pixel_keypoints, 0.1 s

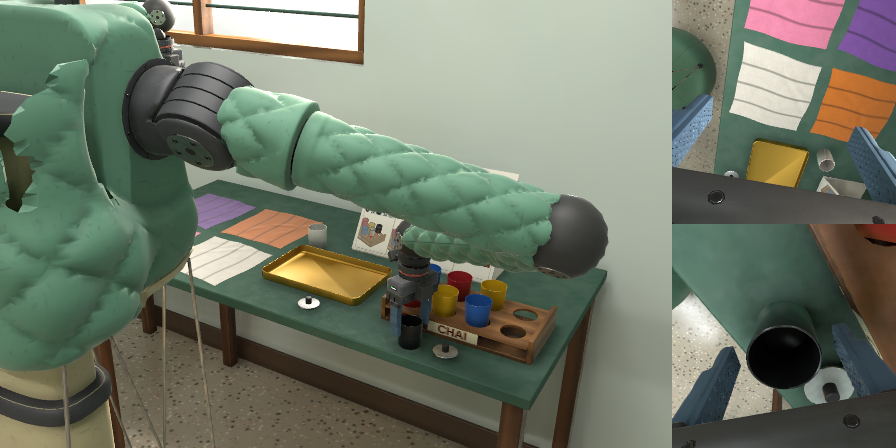R 164 222 1525, -1 92 38, 79 -23 57, 76. L -454 -338 1835, 0 92 39, 51 -33 79, 110. Base. Camera 1626, 1 -92 -39

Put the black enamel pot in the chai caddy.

R575576500558657502587639499 L325241500346303500312316500 B500500500
